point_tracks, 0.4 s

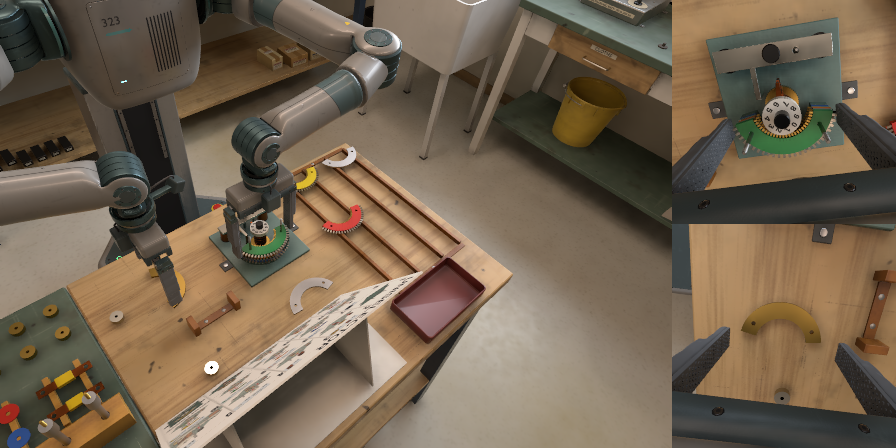R -353 100 888, -8 65 76, 65 61 -45, 128. L -158 27 977, -8 65 75, 75 -46 48, 123. Base. Camera 821, 9 -65 -76
0: (142.5, 235.5, 0.798)
1: (140.3, 249.7, 0.922)
2: (175.1, 299.4, 0.855)
10: (260.2, 197.0, 0.887)
11: (288.8, 220.3, 1.011)
12: (234.6, 251.4, 0.943)
base: (0.000, 0.000, 0.000)

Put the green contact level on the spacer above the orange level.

0: (142.4, 235.4, 0.798)
1: (140.2, 249.6, 0.922)
2: (175.0, 299.3, 0.855)
10: (260.3, 197.6, 0.887)
11: (289.6, 220.2, 1.013)
12: (233.5, 252.3, 0.942)
